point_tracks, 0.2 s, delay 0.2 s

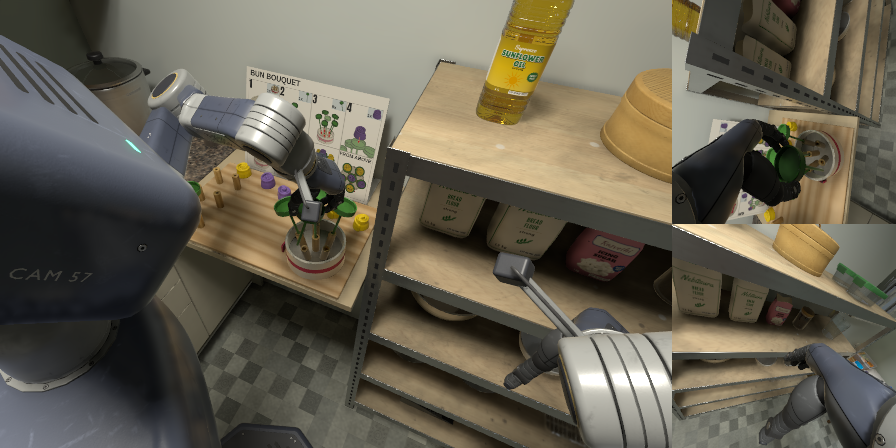R 261 162 430, -6 56 83, 86 -39 33, 96, tips 15 -12 123, 21 106 124, 4 106 125, -13 107 122, -28 104 102. L -47 -31 645, -34 45 82, -86 21 -47, 50, tips 15 -15 125, 23 -80 126, 6 -79 125, -10 -42 56, -22 -42 51. Base. Camera 699, 3 -69 -72
0: (616.3, 323.2, 0.331)
1: (513.1, 379.3, 0.411)
2: (575.2, 330.9, 0.449)
3: (0.015, -0.012, 0.123)
4: (0.021, 0.106, 0.124)
5: (0.004, 0.106, 0.125)
6: (-0.013, 0.107, 0.122)
7: (-0.028, 0.104, 0.102)
10: (331.1, 168.7, 0.546)
11: (292.4, 209.9, 0.628)
12: (326.1, 202.9, 0.661)
13: (0.015, -0.015, 0.125)
14: (0.023, -0.080, 0.126)
15: (0.006, -0.079, 0.125)
16: (-0.010, -0.042, 0.056)
17: (-0.022, -0.042, 0.051)
base: (0.000, 0.000, 0.000)

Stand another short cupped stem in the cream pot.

0: (616.5, 323.7, 0.330)
1: (513.0, 379.7, 0.411)
2: (575.2, 331.2, 0.448)
10: (353.6, 179.3, 0.559)
11: (321.2, 215.2, 0.653)
12: (346.3, 206.9, 0.675)
13: (0.015, -0.027, 0.123)
14: (0.023, -0.074, 0.125)
15: (0.006, -0.073, 0.124)
16: (-0.011, -0.042, 0.056)
17: (-0.022, -0.042, 0.050)
